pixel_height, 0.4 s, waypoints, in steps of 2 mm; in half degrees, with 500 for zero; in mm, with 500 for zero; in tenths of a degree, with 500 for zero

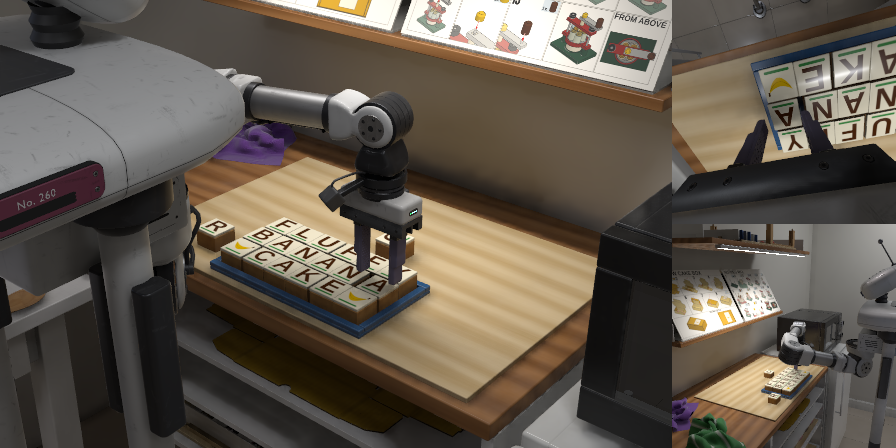R 60 698 1235, -1 100 -1, -75 0 66, 48. Base. Camera 1624, 0 45 89, 100 0 0

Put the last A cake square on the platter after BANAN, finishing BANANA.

R379233490500500500532 B500500500
